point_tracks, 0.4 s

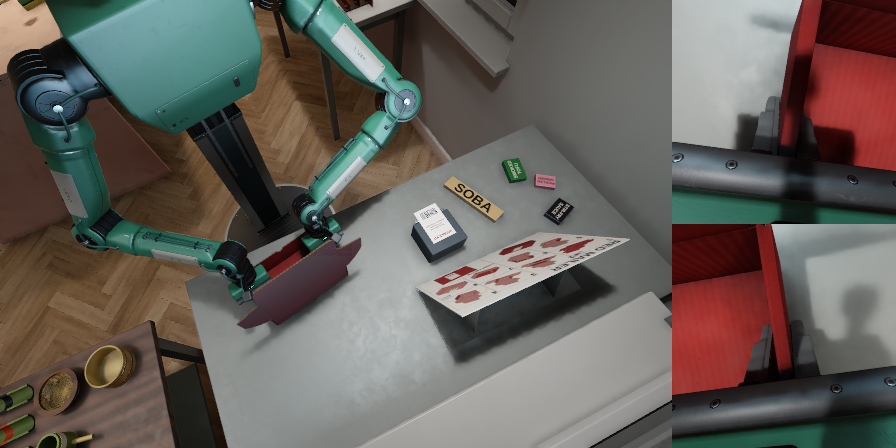R -209 238 1053, 32 71 62, -81 55 -21, 14. L -7 101 1103, 34 67 66, -81 56 -16, 10. Base. Camera 1049, -10 -44 -89
0: (245.5, 278.0, 0.978)
1: (269.6, 299.5, 1.056)
2: (259.8, 306.4, 1.049)
10: (318.5, 229.9, 1.024)
11: (328.8, 258.1, 1.100)
12: (336.5, 252.5, 1.105)
base: (0.000, 0.000, 0.000)

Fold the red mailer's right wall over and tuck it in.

0: (246.8, 280.4, 0.989)
1: (268.9, 302.5, 1.067)
2: (261.2, 307.8, 1.061)
10: (318.5, 231.1, 1.033)
11: (330.1, 258.9, 1.108)
12: (337.4, 253.6, 1.112)
